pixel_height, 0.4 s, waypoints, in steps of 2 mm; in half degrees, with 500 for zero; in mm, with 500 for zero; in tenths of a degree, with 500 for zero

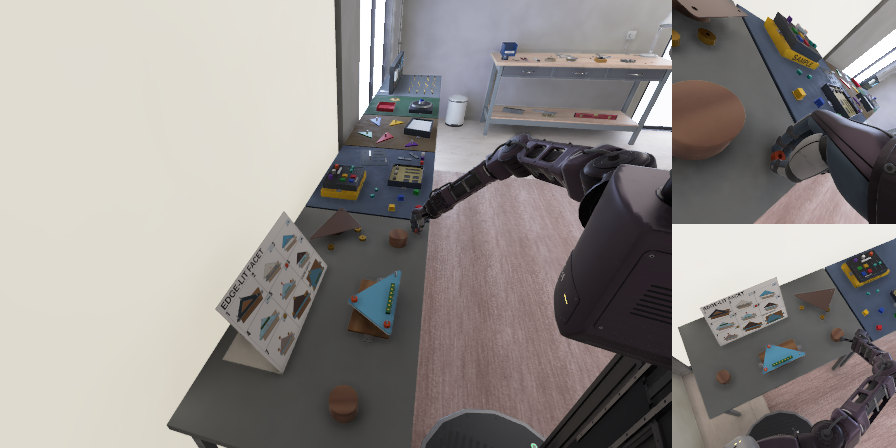R 274 743 974, 0 100 0, -32 0 95, 8, tips 12 29 104, 21 48 106, 5 50 105, -8 33 53, -17 33 48. Base. Camera 1501, -2 59 81, 100 3 0

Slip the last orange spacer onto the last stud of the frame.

R418216408500500501492t502516495i497490497m500492497r500500498l501501498 B500500500
